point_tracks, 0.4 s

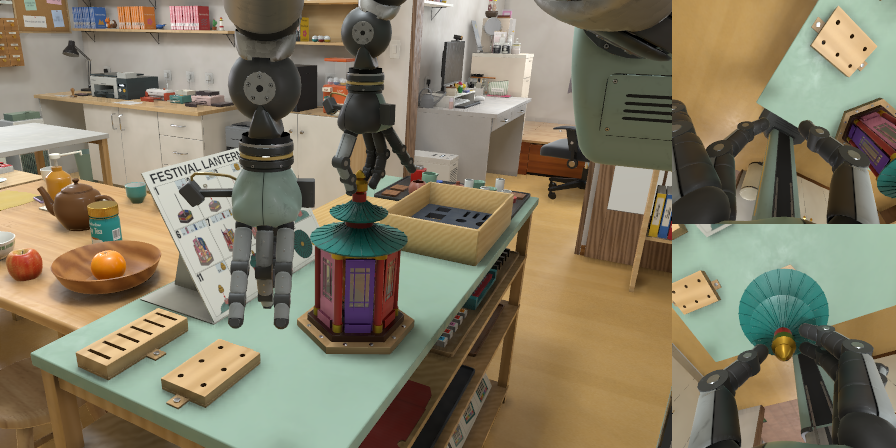R 44 -70 906, -1 94 34, 70 -23 67, 36, tips 0 -28 145, 23 26 146, 0 26 147, -23 102 130. L -80 74 655, -2 95 33, -1 -33 95, 33, tips 0 26 144, 23 -103 129, 0 -24 147, -23 -103 129. Base. Camera 1310, 1 -94 -33
0: (363.6, 107.4, 0.866)
1: (350.3, 183.9, 0.888)
2: (372.9, 177.7, 0.925)
3: (0.000, -0.028, 0.145)
4: (0.023, 0.026, 0.146)
5: (0.000, 0.026, 0.147)
6: (-0.023, 0.102, 0.130)
10: (266.4, 187.7, 0.616)
11: (270.9, 275.2, 0.680)
12: (266.1, 294.4, 0.630)
13: (0.000, 0.026, 0.144)
14: (0.023, -0.103, 0.129)
15: (0.000, -0.024, 0.147)
16: (-0.023, -0.103, 0.129)
base: (0.000, 0.000, 0.000)

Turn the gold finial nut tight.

0: (364.6, 107.0, 0.873)
1: (365.5, 184.3, 0.886)
2: (360.0, 175.8, 0.938)
10: (266.4, 187.5, 0.617)
11: (270.9, 275.0, 0.681)
12: (266.1, 294.2, 0.631)
13: (0.000, 0.026, 0.145)
15: (0.000, -0.025, 0.146)
16: (-0.023, -0.102, 0.129)
